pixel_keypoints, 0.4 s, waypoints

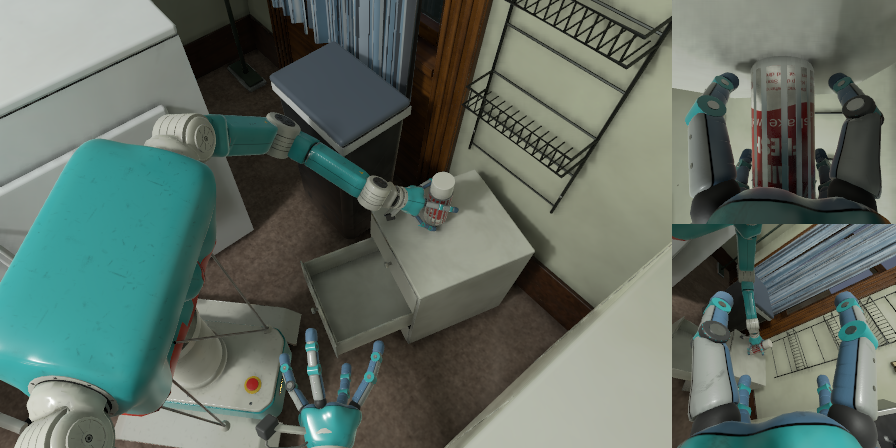R -8 190 668, 0 -81 59, 94 -20 -28, 126, tips 0 -73 123, 72 0 123, 0 72 123, -72 0 123. L 285 -53 1276, 88 12 47, -43 -22 87, 120, tips 0 66 124, 67 0 123, 0 -67 123, -66 0 124. Camera 1369, -5 -53 -85

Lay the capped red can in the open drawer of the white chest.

R493827500 L567462499589465495617478504t500497500i497500500m500503500r502500500
